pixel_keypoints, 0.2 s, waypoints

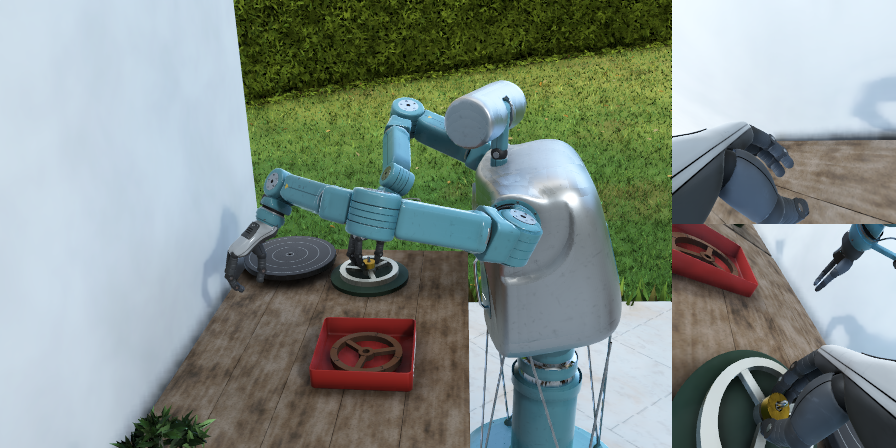R 82 96 1709, 7 92 38, -88 24 -42, 26, tips 15 25 124, 24 66 126, 6 65 126. L -191 126 1480, 6 92 38, 79 -28 55, 38, tips 15 -21 125, 24 -73 125, 6 -73 125. Base. Camera 800, -6 -92 -38

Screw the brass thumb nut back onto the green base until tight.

R529490500537553496525556504t501519495i498489497m500492496 L407509500425576501401591499t500500500i500501500m500501500 B500500500
